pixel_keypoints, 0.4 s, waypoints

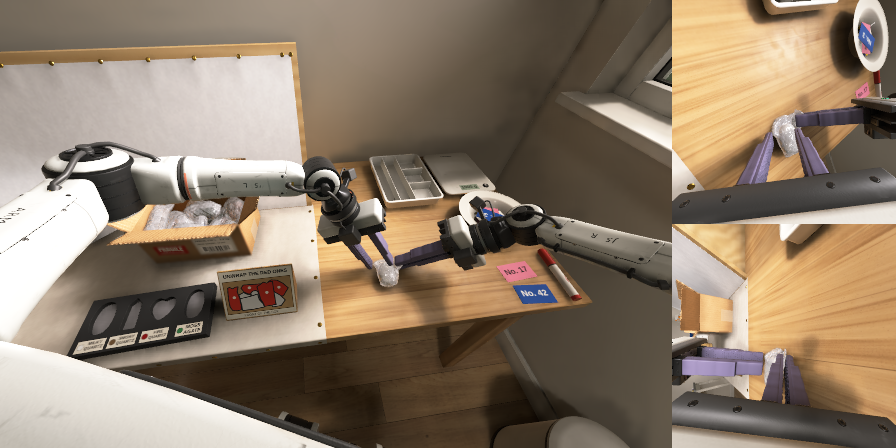R 158 92 603, -76 35 55, 63 58 51, 5. L 99 86 580, 49 63 60, 86 -25 -44, 39. Base. Head 15 48. Camera 530, 0 -67 -74

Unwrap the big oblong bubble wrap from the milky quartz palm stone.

R614533500562552503566558497 L525504500554551511530556505 B500500500
